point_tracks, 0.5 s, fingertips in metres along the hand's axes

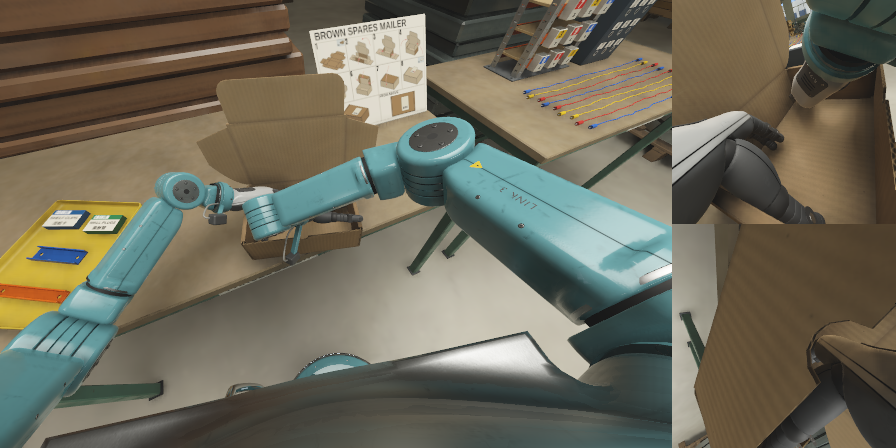R 31 -34 552, 95 3 32, -29 -39 87, 96, tips 11 -17 121, 22 106 124, 4 106 126. L -147 -4 576, 36 66 66, -57 71 -40, 96, tips 19 9 122, 21 -106 124, 4 -105 125. Base. Head -10 56. Camera 1310, 0 -56 -83
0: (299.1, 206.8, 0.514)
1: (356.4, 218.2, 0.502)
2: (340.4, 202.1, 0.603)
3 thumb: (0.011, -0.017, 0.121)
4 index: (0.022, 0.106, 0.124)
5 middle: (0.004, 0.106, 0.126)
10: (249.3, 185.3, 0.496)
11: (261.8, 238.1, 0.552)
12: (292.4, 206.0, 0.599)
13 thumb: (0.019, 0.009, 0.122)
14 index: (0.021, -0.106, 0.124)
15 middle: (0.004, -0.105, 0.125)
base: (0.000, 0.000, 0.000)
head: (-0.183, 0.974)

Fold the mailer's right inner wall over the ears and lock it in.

0: (298.9, 204.1, 0.496)
1: (356.2, 214.1, 0.497)
2: (341.1, 205.7, 0.582)
3 thumb: (0.045, 0.015, 0.125)
5 middle: (0.002, 0.100, 0.127)
10: (250.9, 190.9, 0.511)
11: (264.5, 240.6, 0.566)
12: (291.6, 212.4, 0.609)
13 thumb: (0.012, 0.007, 0.122)
14 index: (0.021, -0.106, 0.125)
15 middle: (0.002, -0.096, 0.127)
